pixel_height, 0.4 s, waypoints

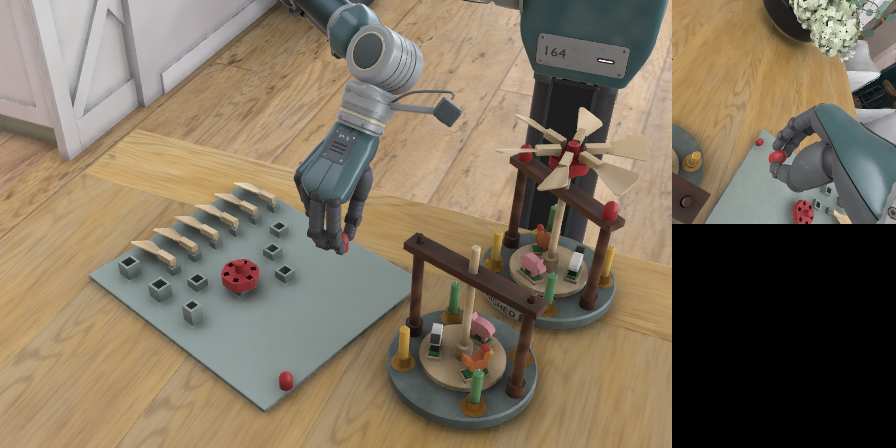R 6 661 815, 0 100 -1, -61 0 -79, 11, tips 16 33 124, 24 60 125, 7 59 125, -10 42 57, -22 41 52. Base. Camera 869, 0 62 79, 100 0 0

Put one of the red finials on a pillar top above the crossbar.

R409214229501500500489t500510497i499496499m500494497r500501499l500501499 B500500500
